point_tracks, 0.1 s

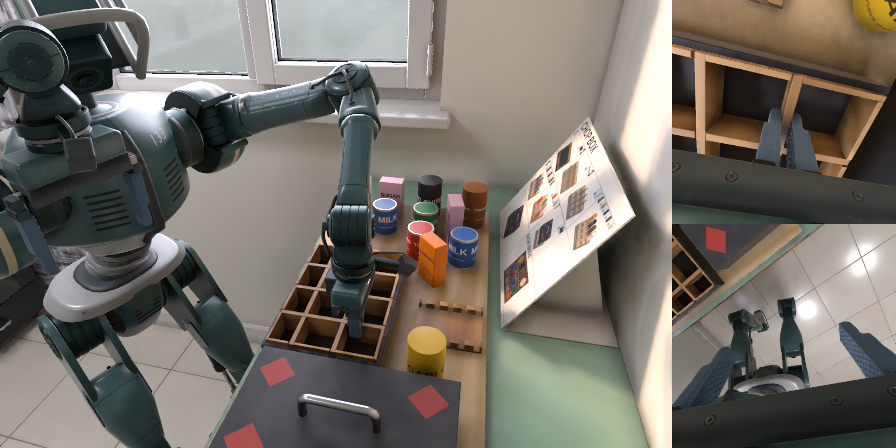R -283 16 559, 5 85 53, -60 45 -66, 110. L 36 180 815, 6 85 53, -28 52 -81, 8. Base. Camera 638, -5 -85 -53
0: (61.3, 142.2, 0.496)
1: (145.0, 212.5, 0.602)
2: (42.8, 264.2, 0.516)
10: (352.7, 271.7, 0.751)
11: (353.7, 331.9, 0.804)
12: (357.5, 320.8, 0.826)
base: (0.000, 0.000, 0.000)

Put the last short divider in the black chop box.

0: (61.2, 142.3, 0.496)
1: (145.0, 212.6, 0.602)
2: (42.8, 264.3, 0.516)
10: (353.0, 271.9, 0.751)
11: (353.0, 335.2, 0.797)
12: (358.8, 318.2, 0.831)
